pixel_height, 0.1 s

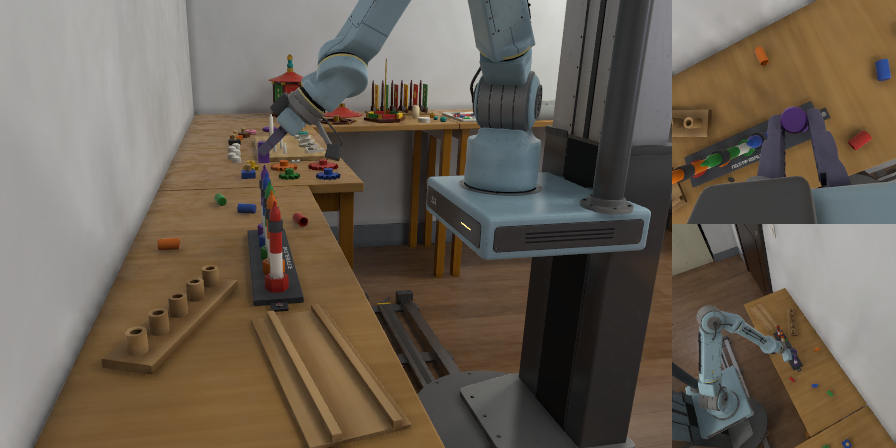R -124 184 1018, -70 71 5, 8 1 100, 20. Base. Camera 361, 0 30 95, 100 0 0

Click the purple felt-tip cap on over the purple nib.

R265153167499500499480 B500500500
